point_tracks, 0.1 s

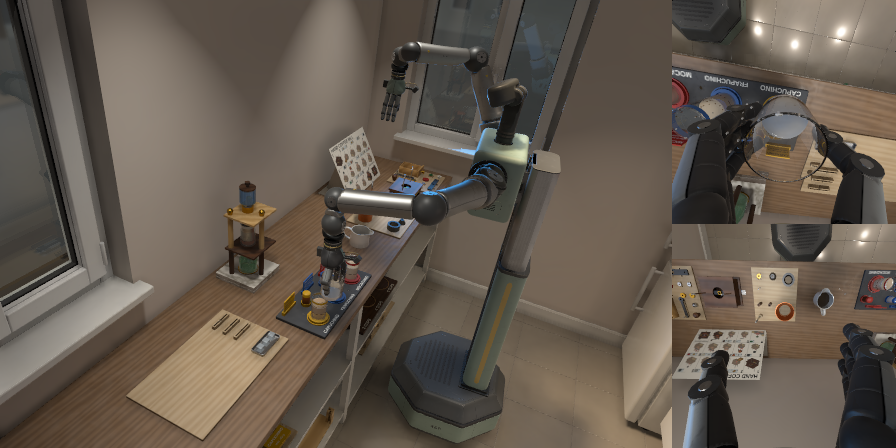R 244 -480 2064, -8 85 52, -36 46 -81, 126, tips 0 -75 145, 23 74 147, 0 74 147, -23 74 147. L -15 199 1609, -3 87 50, -36 46 -82, 65, tips 0 43 145, 23 -32 146, 0 -40 147, -23 -32 146. Base. Camera 1198, 9 -85 -52
0: (395.9, 83.6, 2.002)
1: (396.0, 107.1, 2.124)
2: (387.1, 116.2, 2.005)
3: (0.000, -0.075, 0.145)
4: (0.023, 0.074, 0.147)
5: (0.000, 0.074, 0.147)
6: (-0.023, 0.074, 0.147)
10: (331.6, 252.5, 1.549)
11: (325.9, 289.6, 1.574)
12: (335.1, 275.5, 1.643)
13: (0.000, 0.043, 0.145)
14: (0.023, -0.032, 0.146)
15: (0.000, -0.040, 0.147)
16: (-0.023, -0.032, 0.146)
base: (0.000, 0.000, 0.000)

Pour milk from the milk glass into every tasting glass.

0: (395.9, 83.7, 2.002)
1: (396.1, 107.1, 2.123)
2: (387.1, 116.3, 2.005)
10: (331.6, 252.5, 1.549)
11: (326.7, 288.5, 1.579)
12: (334.3, 276.9, 1.637)
13: (0.000, 0.022, 0.141)
14: (0.023, -0.021, 0.144)
15: (0.000, -0.026, 0.145)
16: (-0.023, -0.023, 0.145)
